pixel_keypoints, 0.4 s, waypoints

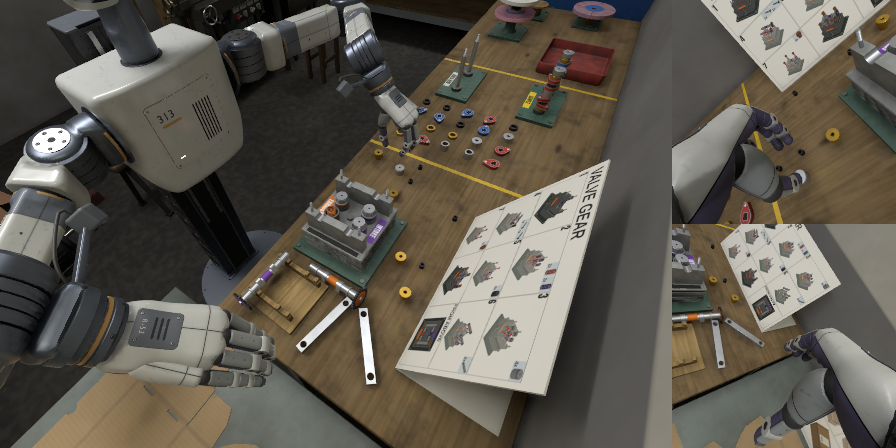R -145 157 400, 6 59 80, 100 -8 -1, 96, tips 15 -12 123, 21 106 124, 4 106 125, -13 107 122, -28 104 102. L 147 -195 800, 6 59 80, -79 -46 40, 36, tips 15 -21 125, 24 -72 125, 7 -73 126, -10 -40 66, -21 -39 59. Camera 657, -6 -59 -80

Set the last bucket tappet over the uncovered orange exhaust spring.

R340633500t500500500i500500500r500500500l500500500 L568344593556395579571405585t500500500i500500500m500500500r500499499l500500500
